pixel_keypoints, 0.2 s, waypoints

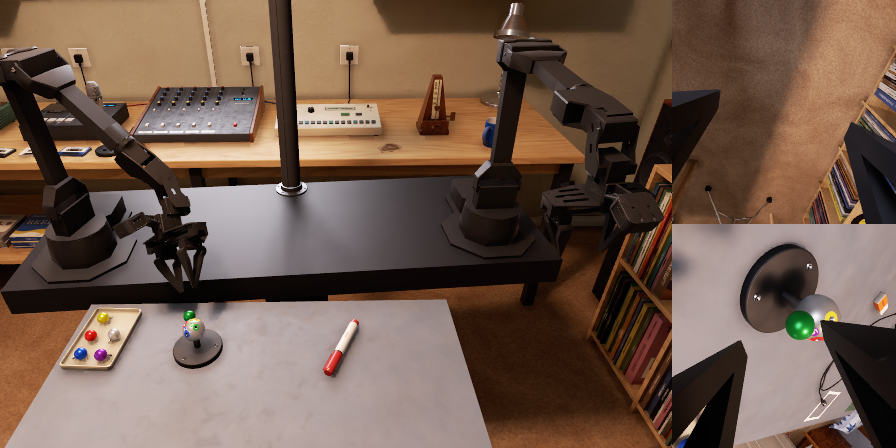R -287 115 904, 24 96 -13, 79 -27 -55, 40. L 395 39 760, 7 84 54, 99 -10 3, 66. Camera 682, -1 -84 -54

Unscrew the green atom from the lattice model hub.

R338503497341598496358589499 L760436500
